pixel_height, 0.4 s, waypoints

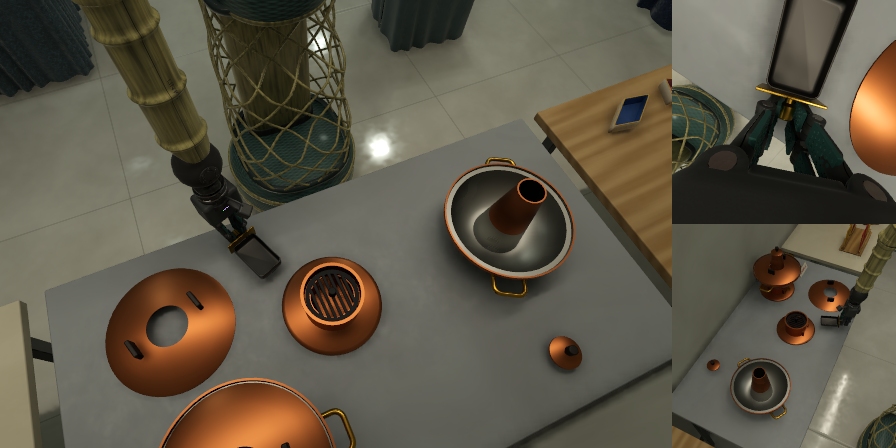R -214 844 392, 9 99 -12, -70 -2 -72, 16. Base. Camera 882, 2 90 44, 100 -2 0

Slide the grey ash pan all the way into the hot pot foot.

R246224060482524488484 B500500500
